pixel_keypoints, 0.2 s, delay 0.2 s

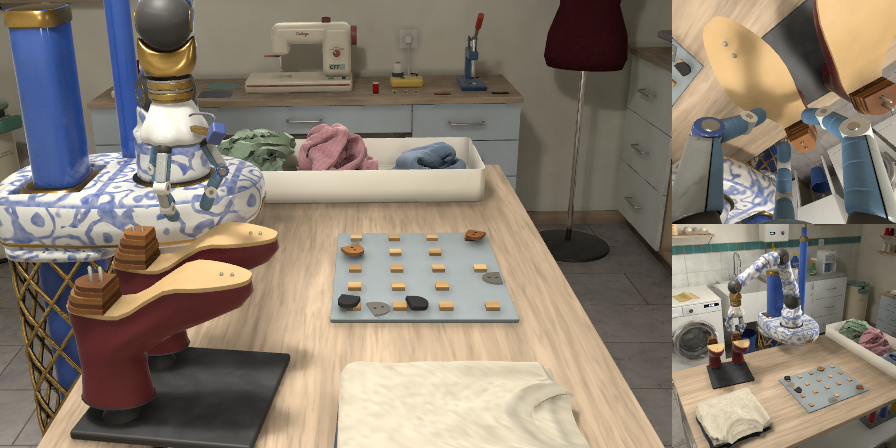R -215 -28 1100, 2 93 35, -95 13 -27, 46, tips 0 -31 146, 27 16 146, -27 15 146. Base. Camera 637, -2 -93 -36

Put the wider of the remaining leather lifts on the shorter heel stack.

R398322571424432578384446560t500500500i501500500m499501500 B500500500
